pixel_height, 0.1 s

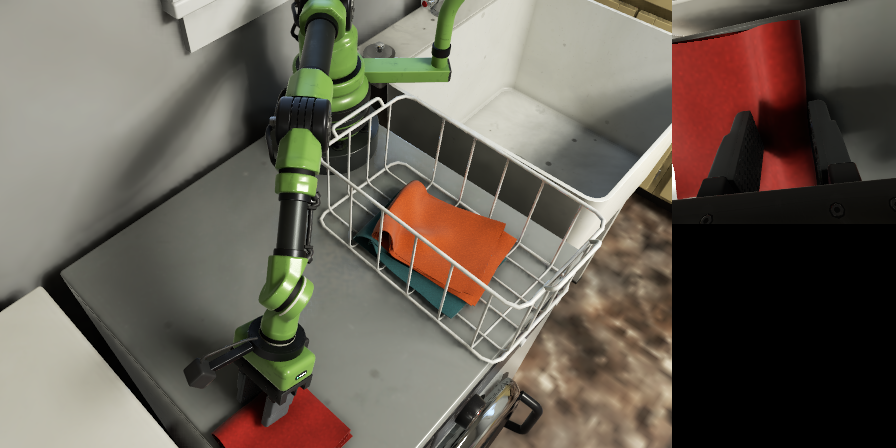R -97 731 284, -21 91 -35, -73 9 68, 37. Camera 752, 0 79 62, 100 0 0

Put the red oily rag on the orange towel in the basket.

R267405018499500500489
